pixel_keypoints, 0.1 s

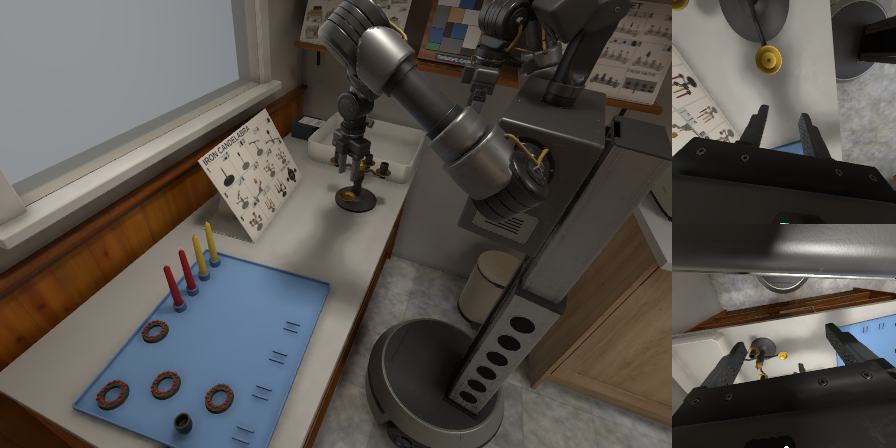R 320 -256 815, -8 76 64, -30 59 -74, 110. L 36 -153 1017, -8 76 64, 63 54 -56, 43. Base. Camera 766, 8 -76 -64

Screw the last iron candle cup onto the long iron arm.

R650260499632326500631355500 L502378479507440484490427479 B500500500
